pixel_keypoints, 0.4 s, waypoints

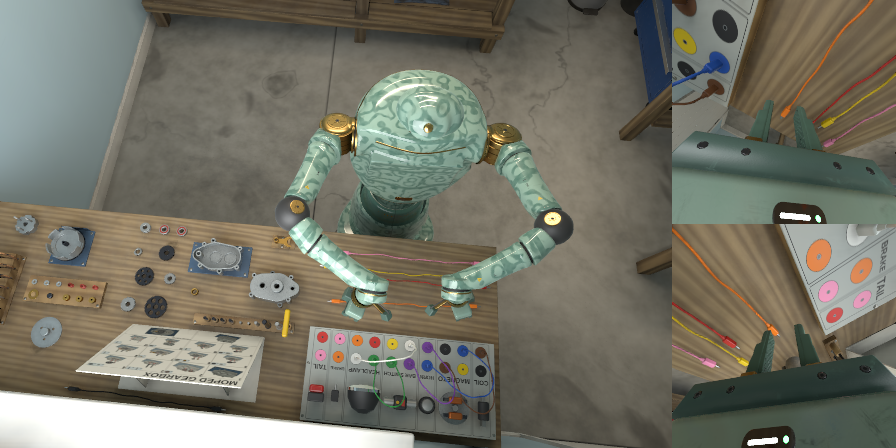R 37 252 1385, -29 39 88, -37 80 -47, 30. L 370 254 1385, 26 42 87, -22 -85 47, 30. Base. Camera 1477, 1 -34 -94

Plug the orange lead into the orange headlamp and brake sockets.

R533603535511598524510622529 L615605534627604521628628526 B500500500
